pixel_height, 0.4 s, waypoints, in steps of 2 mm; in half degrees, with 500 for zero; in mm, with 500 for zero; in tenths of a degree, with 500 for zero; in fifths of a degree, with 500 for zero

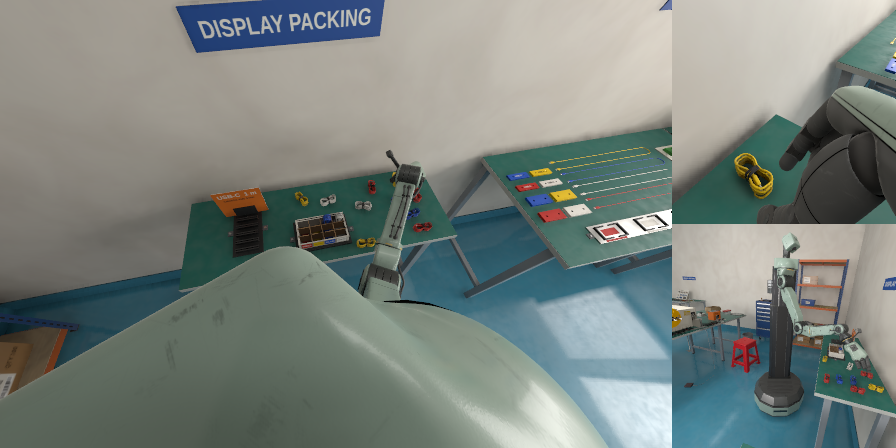R 266 704 659, -25 86 44, 87 0 49, 24, tips 20 26 149, 19 87 150, 8 52 89, -13 49 79. Base. Head 56 59. Camera 1597, 0 85 52, 100 0 0

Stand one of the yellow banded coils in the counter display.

R402178430511554513501t500500500i500500500m500500500r500500500 B500500500 E500500
